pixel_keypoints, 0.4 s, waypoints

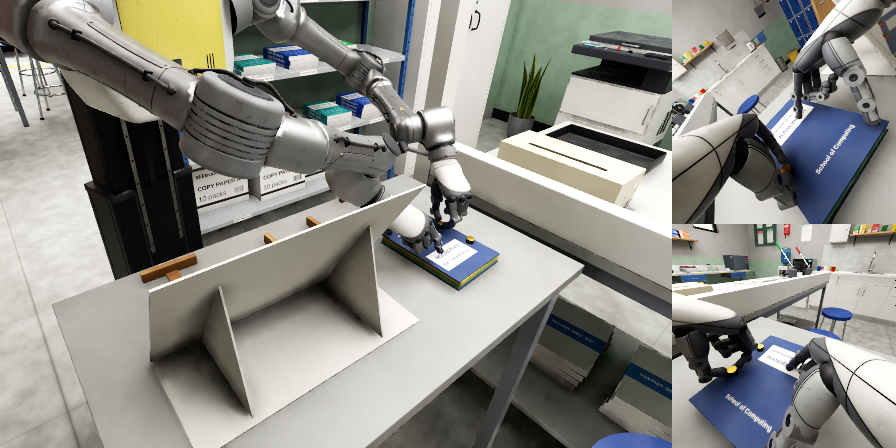R 175 33 928, 26 47 84, 82 36 -45, 74, tips 8 -12 132, 16 108 135, 7 47 81, -11 43 72. L 251 0 994, -3 86 52, -37 -49 79, 6, tips 17 -34 122, 19 -65 123, 7 -47 76, -11 -44 67. Base. Camera 565, 4 -84 -55

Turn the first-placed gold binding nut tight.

R571488507561517503593538510t501506502i494490501m500500500r501500500 L613430500600494503609504497t499504500i499494500m500500502r500500503 B500500500
